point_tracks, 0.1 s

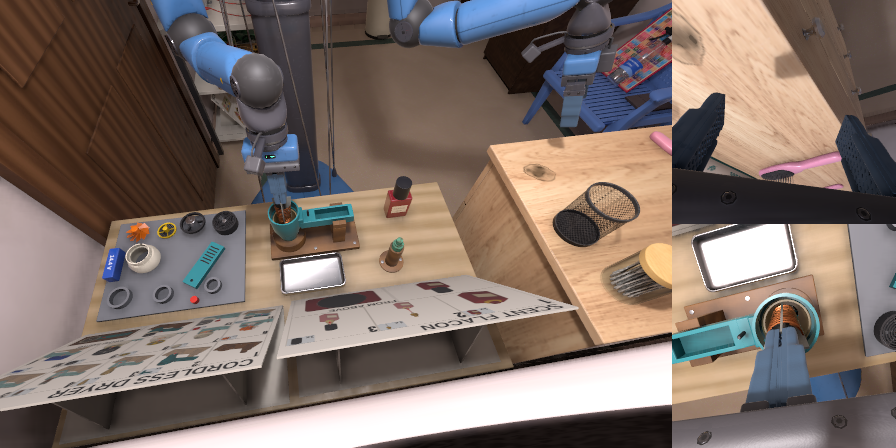R -114 -58 610, 2 70 71, -100 8 -5, 1. L 508 -251 638, 37 64 68, 53 -74 41, 94. Base. Camera 1461, 1 -51 -86
0: (268.7, 141.7, 0.525)
1: (284.3, 194.0, 0.611)
2: (274.1, 194.8, 0.610)
10: (584.3, 47.1, 0.557)
11: (578.3, 90.6, 0.662)
12: (567.7, 121.5, 0.615)
base: (0.000, 0.000, 0.000)

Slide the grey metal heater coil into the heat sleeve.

0: (268.6, 146.4, 0.516)
1: (284.4, 195.7, 0.608)
2: (274.4, 196.5, 0.607)
10: (584.2, 47.1, 0.557)
11: (578.2, 90.6, 0.662)
12: (567.6, 121.4, 0.615)
